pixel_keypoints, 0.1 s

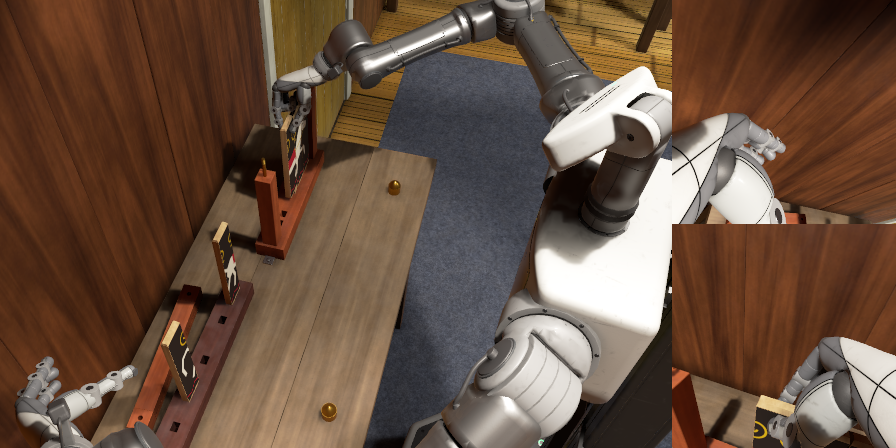R -109 -216 1517, -16 87 46, -95 -26 16, 1, tips 16 37 133, 18 60 135, 7 48 68, -11 46 60. L -327 191 897, 25 -43 87, 95 -8 -31, 104, tips 9 10 133, 25 -112 135, 7 -113 135, -11 -113 131. Base. Camera 1305, 0 -63 -78

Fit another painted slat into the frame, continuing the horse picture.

R457277503453356503447355502t504538480i508462477m500500500r500499501 L193811500t500500500i500500500m500500500 B500500500
